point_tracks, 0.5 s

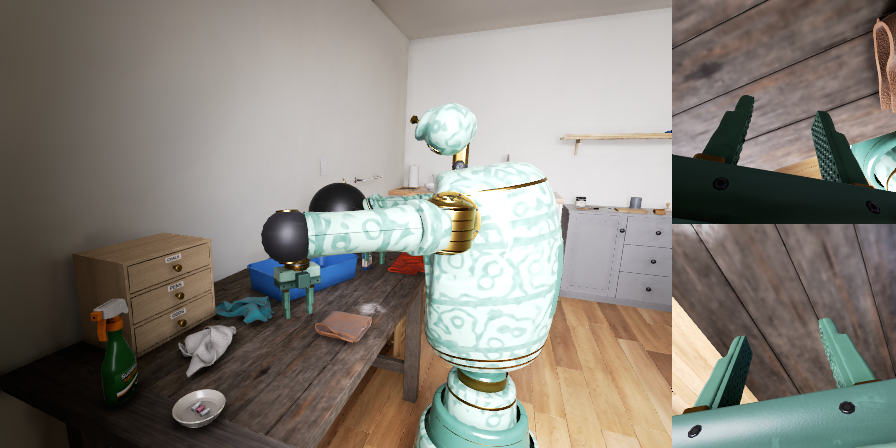R 147 135 1415, 2 98 20, -78 -11 62, 58. L -98 225 960, 0 98 20, 88 -10 47, 51. Base. Camera 539, 0 -98 -19
0: (373.5, 227.5, 1.391)
1: (382.1, 260.0, 1.391)
2: (364.8, 256.5, 1.439)
10: (296.2, 265.6, 0.936)
11: (309.7, 307.1, 0.976)
12: (284.5, 312.8, 0.943)
base: (0.000, 0.000, 0.000)

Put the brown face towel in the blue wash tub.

0: (368.3, 235.8, 1.315)
1: (374.4, 270.9, 1.307)
2: (362.3, 265.3, 1.371)
10: (296.2, 265.6, 0.936)
11: (309.7, 307.1, 0.976)
12: (284.5, 312.7, 0.943)
